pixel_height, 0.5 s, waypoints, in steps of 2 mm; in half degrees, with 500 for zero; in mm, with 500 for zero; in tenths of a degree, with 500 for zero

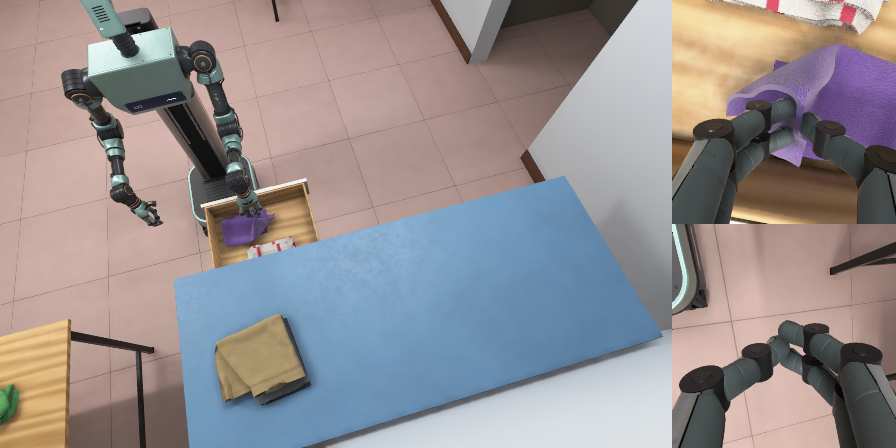R -931 1633 746, 29 94 -18, 19 -24 -95, 0, tips 0 -5 144, 12 4 147, -12 3 147. L -421 1507 722, 10 98 -18, -91 2 -42, 1, tips 0 19 144, 12 1 145, -12 1 144. Base. Camera 2301, -3 91 40, 100 4 0

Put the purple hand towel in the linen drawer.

R158221334i500499500m500498499 L259221383499514503499t500475487i500518489m500516490 B500500500
